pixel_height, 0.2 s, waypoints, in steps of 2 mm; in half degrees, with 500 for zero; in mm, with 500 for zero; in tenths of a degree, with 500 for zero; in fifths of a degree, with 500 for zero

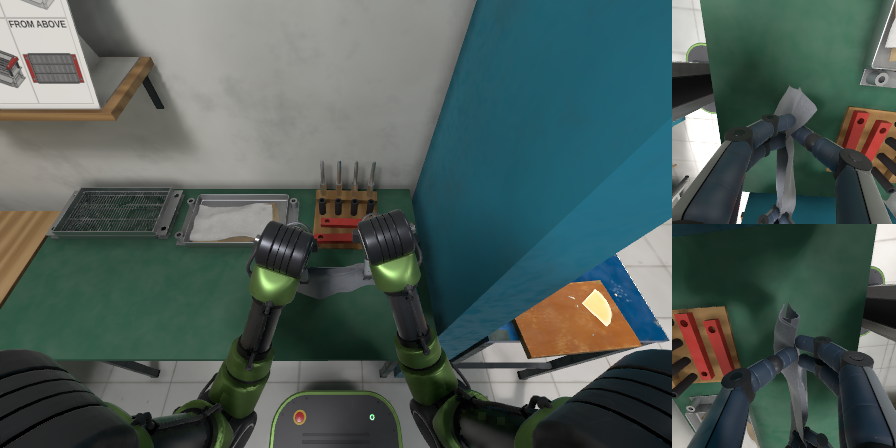R 80 623 324, 1 100 0, -1 0 -100, 0, tips 0 5 142, 12 20 146, -12 22 146. L -79 626 304, 0 100 0, 1 0 100, 0, tips 0 16 143, 12 4 144, -12 -2 142. Base. Head 0 55. Camera 1573, 0 82 57, 100 0 0

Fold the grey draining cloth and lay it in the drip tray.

R369262475500500500500t500515491i500484494m500487495 L301271473500500500500t500484493i500513494m500506497 B500500500
